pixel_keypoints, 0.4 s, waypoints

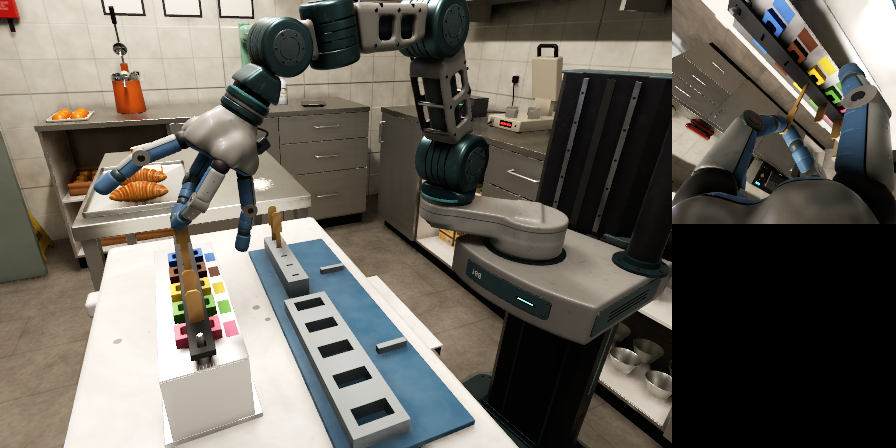R -213 -10 548, -54 83 13, 40 38 -83, 0, tips 0 -8 157, 97 0 156, 0 9 157, -97 0 156. Base. Camera 1297, 0 -91 -41

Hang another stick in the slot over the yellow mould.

R393431539351533537352542538t500509495i500500500m500485491r500500500 B500500500
